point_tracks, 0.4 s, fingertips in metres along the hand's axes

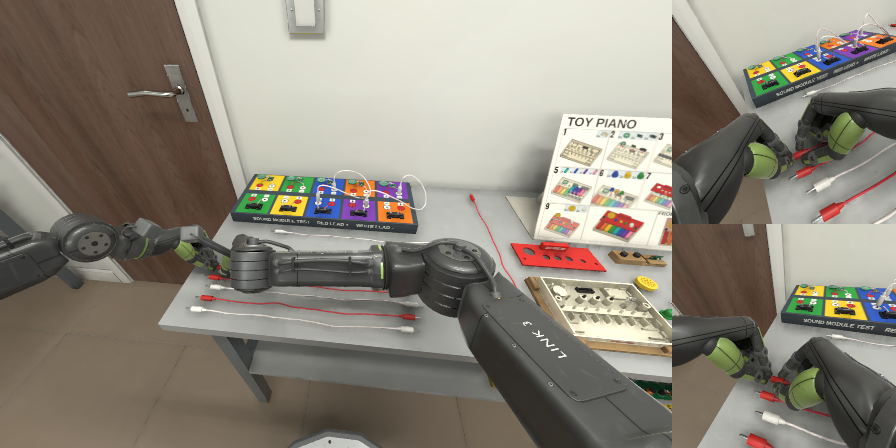R -249 96 571, -63 54 56, 11 -65 75, 0, tips 16 36 123, 16 57 124, 7 45 63, -10 43 57, -22 42 51. L -279 89 573, 41 72 56, -17 66 -73, 0, tips 13 -40 125, 17 -49 125, 6 -44 68, -10 -41 61, -22 -40 55. Base. Head 6 42. Camera 467, 0 -74 -67
0: (248.0, 238.7, 0.503)
1: (222.8, 269.0, 0.563)
2: (226.7, 262.1, 0.578)
3 thumb: (0.016, 0.036, 0.123)
4 index: (0.016, 0.057, 0.124)
5 middle: (0.007, 0.045, 0.063)
6 ring: (-0.010, 0.043, 0.057)
7 little: (-0.022, 0.042, 0.051)
10: (171.0, 224.1, 0.506)
11: (209.4, 265.6, 0.566)
12: (214.0, 258.8, 0.580)
13 thumb: (0.013, -0.040, 0.125)
14 index: (0.017, -0.049, 0.125)
15 middle: (0.006, -0.044, 0.068)
16 ring: (-0.010, -0.041, 0.061)
17 little: (-0.022, -0.040, 0.055)
base: (0.000, 0.000, 0.000)
head: (0.100, 0.733)

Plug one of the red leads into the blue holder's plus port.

0: (248.1, 238.9, 0.503)
1: (222.9, 269.2, 0.563)
2: (226.8, 262.3, 0.578)
3 thumb: (0.016, 0.047, 0.120)
4 index: (0.018, 0.046, 0.120)
6 ring: (-0.011, 0.043, 0.056)
7 little: (-0.022, 0.042, 0.052)
10: (164.1, 218.7, 0.498)
11: (203.9, 261.5, 0.557)
12: (208.7, 254.6, 0.572)
13 thumb: (0.015, -0.050, 0.122)
14 index: (0.019, -0.041, 0.122)
16 ring: (-0.010, -0.042, 0.060)
17 little: (-0.021, -0.040, 0.055)
